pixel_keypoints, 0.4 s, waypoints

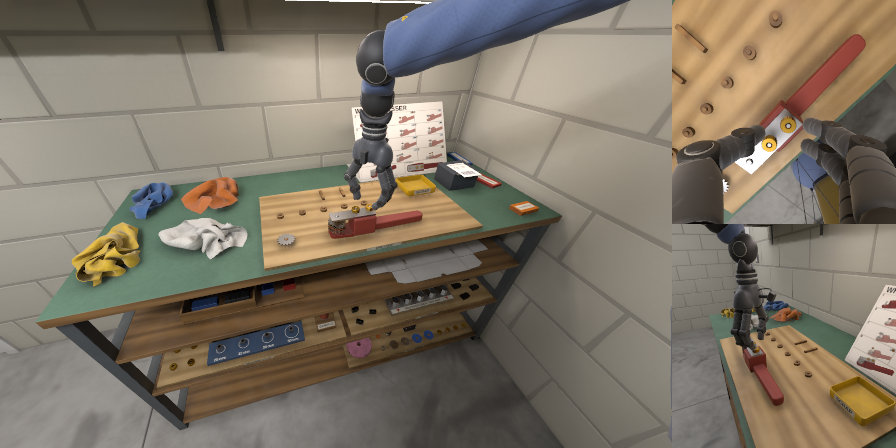R 93 -78 743, 0 79 61, 82 36 -46, 48, tips 0 -36 177, 15 34 178, -15 34 178. Camera 511, 0 -80 -60

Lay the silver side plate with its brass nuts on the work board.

R527401491519442547532481430t500456500i500544500m500544500
